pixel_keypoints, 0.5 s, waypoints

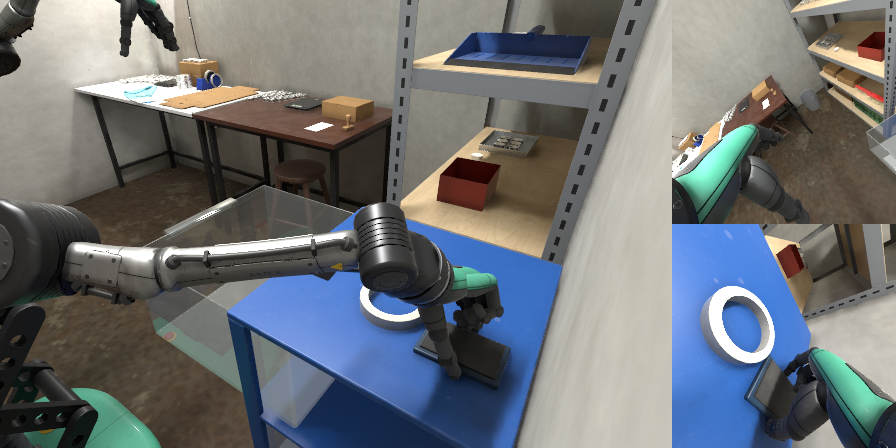R 160 151 484, 36 89 27, 56 -44 71, 45, tips 13 4 124, 15 86 125, 6 44 73, -10 40 65, -21 39 59. L -402 -381 832, 1 86 51, -56 42 -71, 96, tips 15 12 123, 21 -106 124, 4 -106 125, -13 -107 122, -28 -104 102. Camera 605, -1 -86 -51

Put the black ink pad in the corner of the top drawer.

R601521470621670484634633463t503515501i501487500m500500494r500500494l500500495 L300143500
